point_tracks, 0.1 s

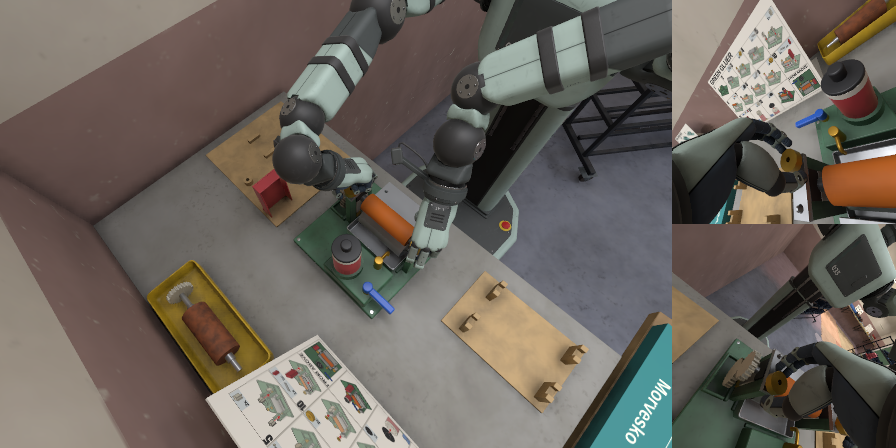R 30 -67 659, 4 44 90, 88 -44 18, 36, tips 13 15 104, 20 63 105, 5 64 105, -8 34 55. L 146 40 600, 4 42 91, 26 -88 40, 35, tips 13 -16 104, 20 -63 105, 6 -63 105, -8 -33 55. Base. Camera 715, -5 -43 -90
0: (350.4, 150.3, 0.551)
1: (337.7, 194.9, 0.654)
2: (362.2, 183.0, 0.664)
3: (0.013, 0.015, 0.104)
4: (0.020, 0.063, 0.105)
5: (0.005, 0.064, 0.105)
6: (-0.008, 0.034, 0.055)
10: (430.4, 215.7, 0.492)
11: (418.2, 231.5, 0.611)
12: (413.2, 259.1, 0.589)
13: (0.013, -0.016, 0.104)
14: (0.020, -0.063, 0.105)
15: (0.006, -0.063, 0.105)
16: (-0.008, -0.033, 0.055)
base: (0.000, 0.000, 0.000)

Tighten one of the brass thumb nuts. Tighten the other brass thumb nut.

0: (350.6, 150.2, 0.549)
1: (337.9, 194.5, 0.652)
2: (362.4, 182.2, 0.663)
10: (430.4, 215.3, 0.492)
11: (418.0, 231.1, 0.612)
12: (413.6, 258.8, 0.590)
